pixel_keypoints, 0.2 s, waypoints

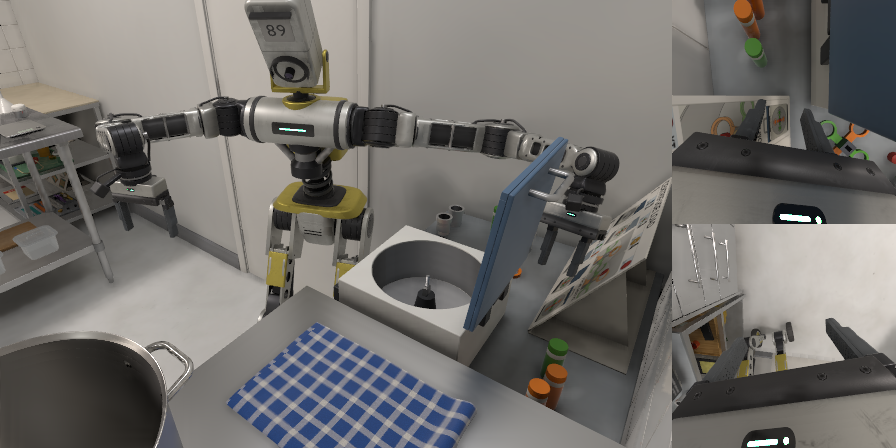R -421 9 989, 3 86 51, -96 -12 26, 110. L 451 83 888, -24 94 23, -60 -33 73, 50. Base. Camera 714, -3 -86 -51

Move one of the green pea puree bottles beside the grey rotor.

R301432500 L747509454708587445745608444 B500500500
